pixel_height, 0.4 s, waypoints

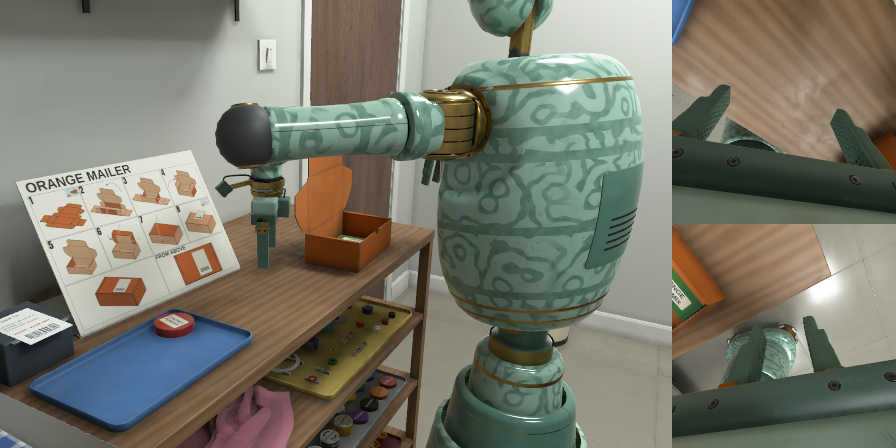R 268 363 1573, -12 99 11, 68 0 73, 40. L -126 421 1134, 0 100 1, 2 -1 100, 106. Base. Camera 535, 1 30 95, 100 -3 0

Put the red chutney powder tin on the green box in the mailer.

R430178172 L195277095500478500500 B500500500
